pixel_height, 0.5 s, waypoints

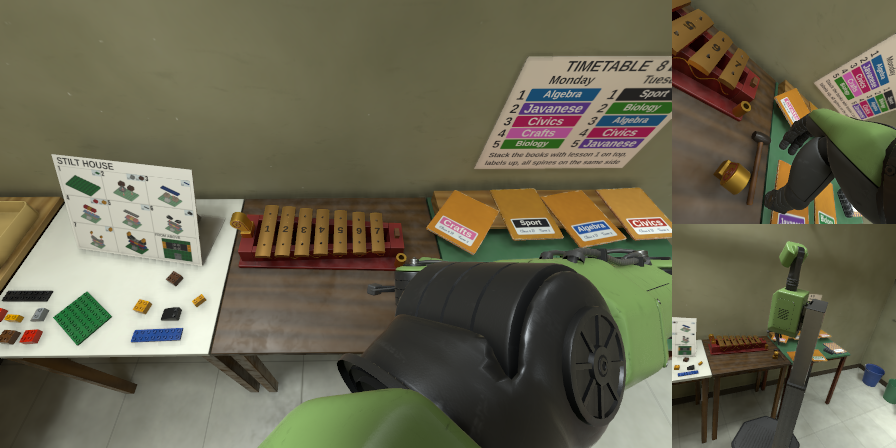R 213 654 301, 29 95 -11, 36 0 93, 60, tips 15 9 124, 23 84 125, 6 84 125, -10 40 66. Base. Head -46 53. Camera 831, 0 80 61, 100 0 0

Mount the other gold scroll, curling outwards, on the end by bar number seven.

R416309065500503500501t500500500i500500500m500500500r500500500 B500500500
